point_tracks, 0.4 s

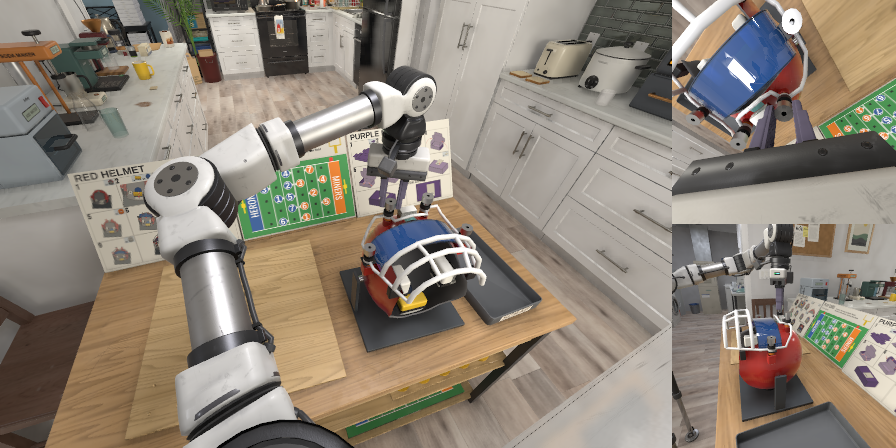R 117 -49 607, 0 73 69, -98 -13 13, 24. Base. Head -25 43. Camera 704, 0 -73 -68
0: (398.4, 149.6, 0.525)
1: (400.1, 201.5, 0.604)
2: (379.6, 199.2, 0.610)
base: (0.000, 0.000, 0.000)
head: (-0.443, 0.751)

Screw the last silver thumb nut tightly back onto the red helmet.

0: (398.1, 150.6, 0.526)
1: (400.1, 207.6, 0.593)
2: (379.1, 194.8, 0.624)
head: (-0.446, 0.750)
